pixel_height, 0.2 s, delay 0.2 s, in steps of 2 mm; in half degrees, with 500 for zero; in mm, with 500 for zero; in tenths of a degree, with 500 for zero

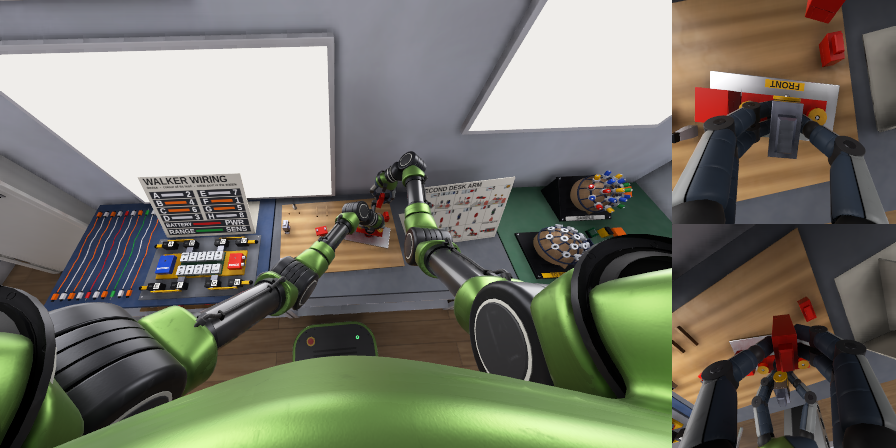R 202 817 589, 0 100 -2, 95 0 -30, 15, tips 0 -16 144, 12 17 146, -12 17 146. L 155 874 481, 8 94 34, 98 -1 -20, 13, tips 0 15 145, 12 -15 146, -12 -15 146. Base. Camera 1703, 0 87 49, 100 0 0

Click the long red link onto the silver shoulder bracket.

R380197443500500500485t500527486i500472485m500472485 L370225413500500500488t500470483i500526487m500526487 B500500500
